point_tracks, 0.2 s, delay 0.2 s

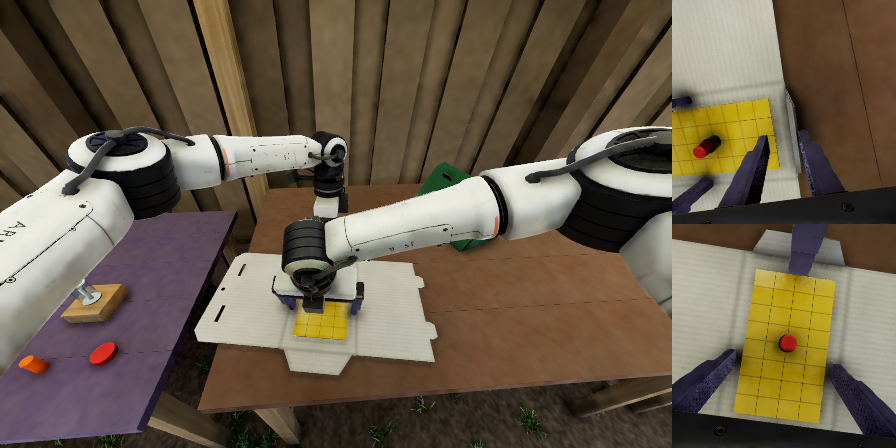R -29 179 492, 2 57 82, 100 5 -7, 126. L -17 68 586, 0 83 55, 8 -55 83, 39. Base. Head 9 40. Camera 470, 0 -77 -64
0: (317.0, 286.2, 0.393)
1: (289.3, 302.0, 0.496)
2: (355.1, 307.1, 0.487)
10: (327.9, 209.1, 0.520)
11: (329.8, 241.9, 0.611)
12: (327.4, 256.5, 0.562)
base: (0.000, 0.000, 0.000)
head: (0.150, 0.698)

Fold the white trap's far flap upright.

0: (317.3, 290.5, 0.403)
1: (290.1, 305.5, 0.506)
2: (354.8, 310.6, 0.496)
10: (326.7, 216.8, 0.509)
11: (328.5, 251.4, 0.594)
12: (326.0, 266.0, 0.544)
